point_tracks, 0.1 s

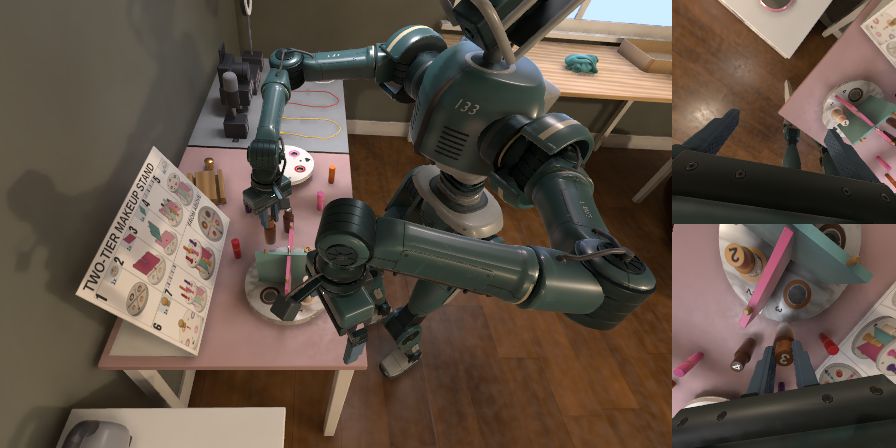R -170 -11 935, -8 66 75, -69 50 -52, 22. L -5 149 557, -8 67 74, -45 -69 57, 110. Base. Camera 836, 8 -67 -74
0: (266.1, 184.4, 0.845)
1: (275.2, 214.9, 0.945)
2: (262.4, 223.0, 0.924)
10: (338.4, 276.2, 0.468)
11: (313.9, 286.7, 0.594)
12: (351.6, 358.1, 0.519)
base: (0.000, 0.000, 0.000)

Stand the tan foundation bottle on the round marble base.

0: (267.6, 196.4, 0.816)
1: (275.5, 227.5, 0.915)
2: (264.8, 234.4, 0.897)
10: (338.4, 276.4, 0.468)
11: (313.9, 286.8, 0.594)
12: (351.6, 358.2, 0.519)
